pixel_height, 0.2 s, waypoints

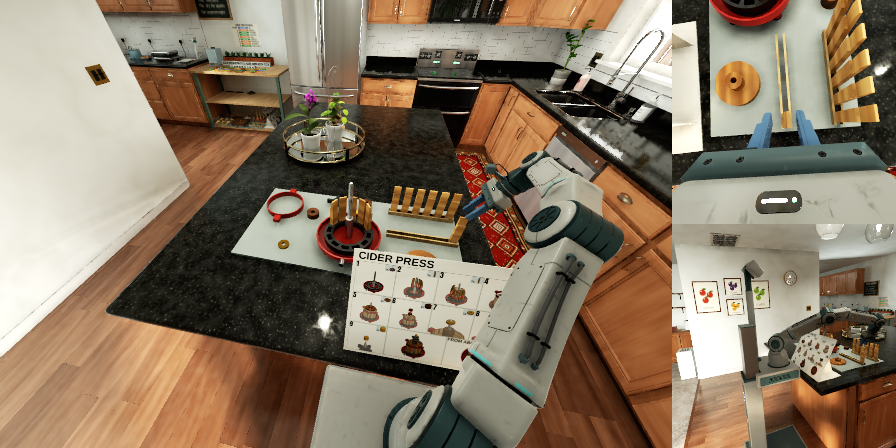R 457 535 610, -50 86 11, 22 0 98, 34. Base. Head 11 44. Camera 714, 0 70 72, 100 0 0

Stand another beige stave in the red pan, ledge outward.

R467212174500500500500 B501500500 E498499
